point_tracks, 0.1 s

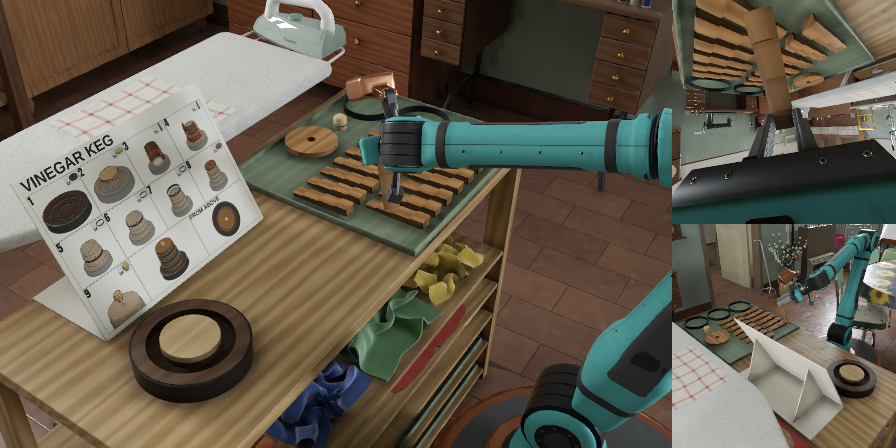R 86 -144 1448, -12 -8 99, -97 22 -10, 25. Camera 938, 0 -80 -60
0: (393.8, 144.8, 1.329)
1: (392.8, 143.4, 1.450)
2: (369.4, 148.5, 1.446)

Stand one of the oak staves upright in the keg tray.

0: (395.4, 164.7, 1.323)
1: (393.9, 151.2, 1.439)
2: (375.6, 152.9, 1.437)
